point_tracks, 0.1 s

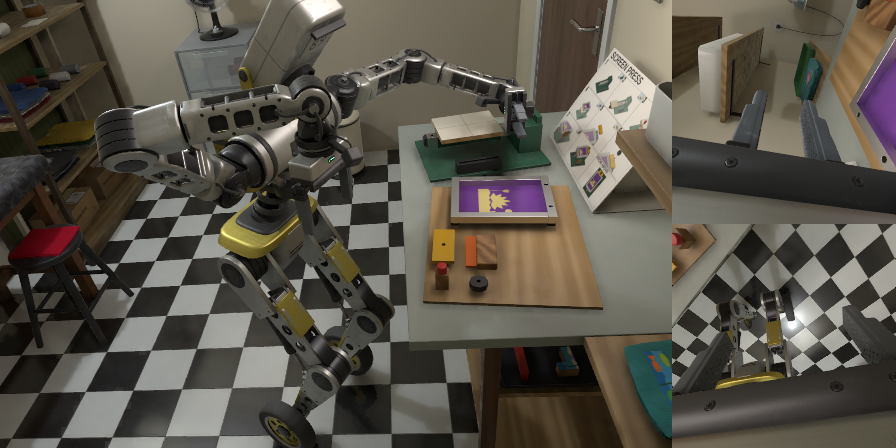R -13 -26 951, 13 81 58, -55 54 -63, 110. L 464 -243 1334, -9 59 -80, 14 80 58, 34. Base. Camera 836, -13 -81 -58
0: (317.4, 148.5, 0.881)
1: (347.3, 189.8, 0.992)
2: (306.1, 228.3, 0.910)
10: (512.4, 105.8, 1.430)
11: (520.3, 135.4, 1.350)
12: (521.6, 115.8, 1.319)
base: (0.000, 0.000, 0.000)

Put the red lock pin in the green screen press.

0: (317.4, 148.5, 0.881)
1: (347.4, 189.8, 0.992)
2: (306.1, 228.3, 0.910)
10: (512.1, 105.5, 1.426)
11: (519.6, 136.5, 1.348)
12: (521.4, 117.2, 1.316)
